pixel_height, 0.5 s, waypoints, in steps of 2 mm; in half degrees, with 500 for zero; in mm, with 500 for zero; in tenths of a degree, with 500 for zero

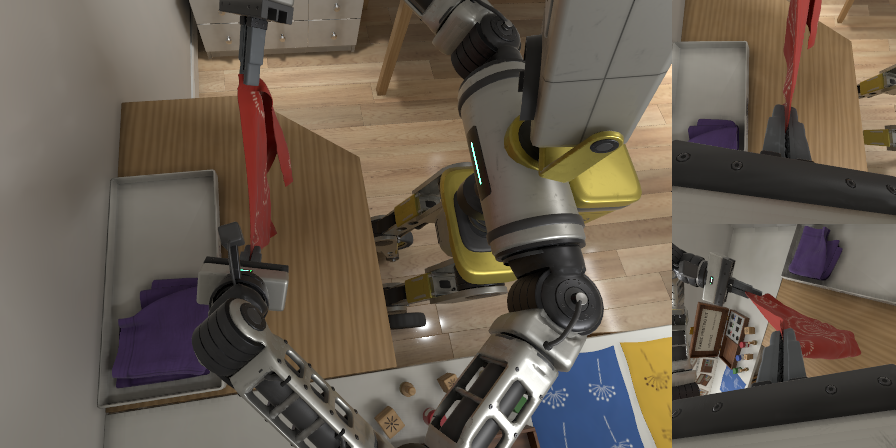R -88 430 366, -13 70 -70, -62 50 61, 2. L -86 567 140, -5 78 62, 99 12 -7, 2. Base. Camera 1688, 8 94 32, 100 -8 0

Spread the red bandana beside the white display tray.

R228087616497508503498 L233263571483486511498 B500500500
